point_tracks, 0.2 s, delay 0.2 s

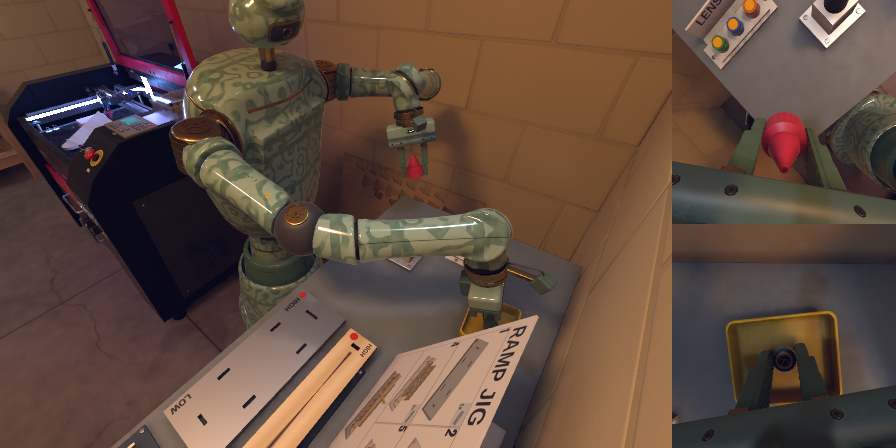R 294 182 617, 32 80 51, -43 60 -67, 25. L 202 -136 838, 21 88 43, -97 11 24, 40. Base. Camera 576, -4 -77 -64
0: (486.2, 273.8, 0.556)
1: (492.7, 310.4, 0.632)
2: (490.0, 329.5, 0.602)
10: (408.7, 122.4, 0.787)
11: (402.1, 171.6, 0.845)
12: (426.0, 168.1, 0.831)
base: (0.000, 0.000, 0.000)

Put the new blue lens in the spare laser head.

0: (487.6, 269.1, 0.551)
1: (493.9, 304.4, 0.631)
2: (491.1, 327.6, 0.594)
10: (408.8, 122.3, 0.786)
11: (409.9, 170.4, 0.841)
12: (418.0, 169.2, 0.836)
